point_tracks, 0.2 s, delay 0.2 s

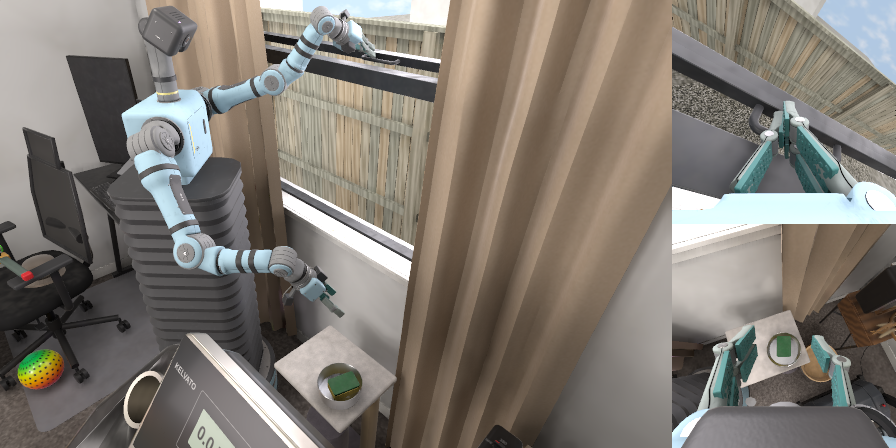R -8 223 1138, 53 57 63, 40 49 -78, 71. L 116 -586 1362, 67 7 74, 74 -14 -66, 0. Camera 1758, 1 -85 -53
0: (307.9, 281.7, 1.062)
1: (326.0, 291.9, 1.173)
2: (338.8, 312.5, 1.102)
10: (346.1, 35.2, 1.273)
11: (371.5, 48.8, 1.355)
12: (366.8, 51.3, 1.369)

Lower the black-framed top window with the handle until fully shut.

0: (306.7, 281.9, 1.060)
1: (325.1, 292.0, 1.171)
2: (337.8, 312.7, 1.100)
10: (339.0, 37.6, 1.256)
11: (364.8, 52.1, 1.339)
12: (360.0, 54.5, 1.352)
